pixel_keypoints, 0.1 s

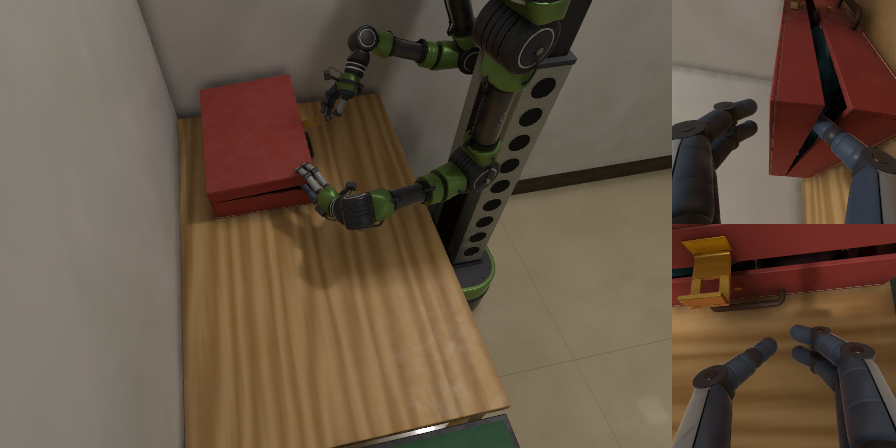R -24 -345 1447, -53 59 61, -21 -78 59, 12, tips 0 -15 146, 12 14 147, -12 14 147. L -87 -123 1250, -64 -60 49, 8 58 81, 52, tips 0 36 146, 12 -34 147, -12 -33 147. Base. Camera 1050, 1 -60 -80

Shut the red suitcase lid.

R512289500492337502490329498t500500500i500500500m500500499 L496473501470448503466419498t500506500i500500500m500500500 B500500500
